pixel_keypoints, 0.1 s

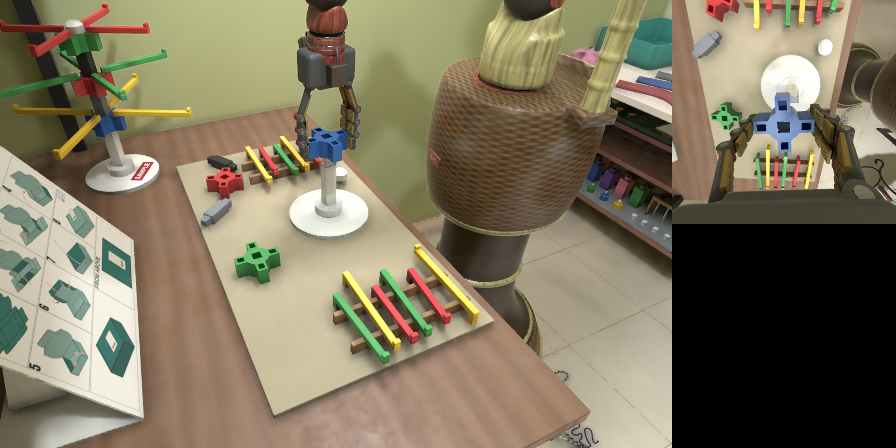R -18 -155 883, -1 79 61, 86 -31 41, 83. Base. Camera 634, 0 -78 -62

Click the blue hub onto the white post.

R491288527471385530511368523 B500500500
